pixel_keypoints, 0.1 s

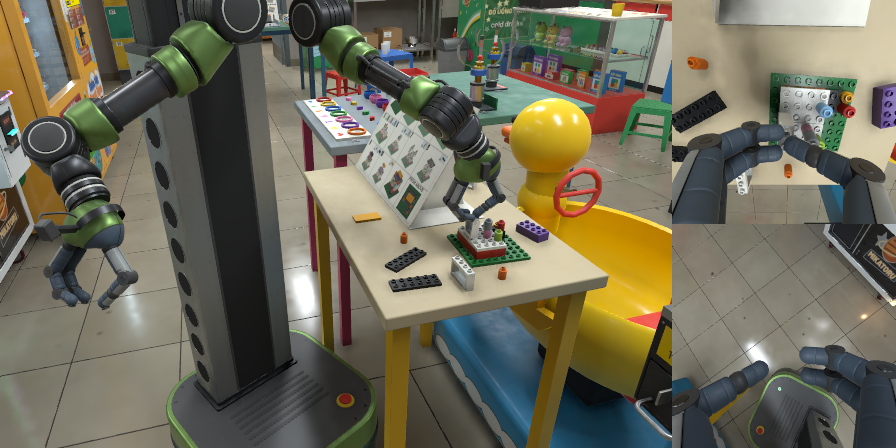R -353 119 711, -6 100 5, -95 -7 30, 30, tips 0 -24 130, 12 23 131, -12 23 131. L 278 -11 1009, 4 89 46, 98 -12 13, 0, tips 0 9 129, 12 -8 130, -12 -8 131. Base. Camera 542, -3 -89 -46

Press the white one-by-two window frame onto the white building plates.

R259498500271625499241618501t500500500i500500500m500500500 L639412502t500495497i500504497m500505497 B500500500
